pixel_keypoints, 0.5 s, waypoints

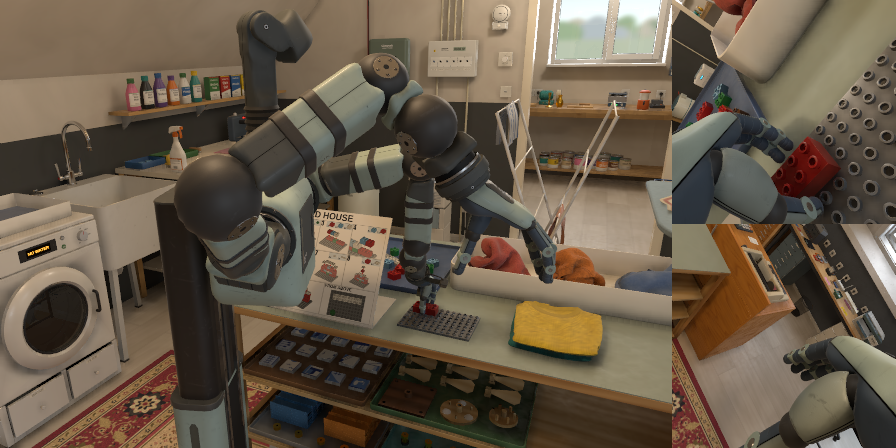R 202 55 648, 2 95 31, 99 2 -12, 81, tips 13 -10 103, 18 89 104, 3 90 105, -11 90 102. L 250 227 1457, 1 95 32, -45 29 -84, 47, tips 13 -9 104, 20 -70 105, 5 -68 105, -8 -34 53. Base. Camera 701, -2 -95 -31

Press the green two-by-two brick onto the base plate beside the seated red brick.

R670422500620563500704566500 L592547495586613498592601493t500499500i500502500m501500501r500500502 B500500500
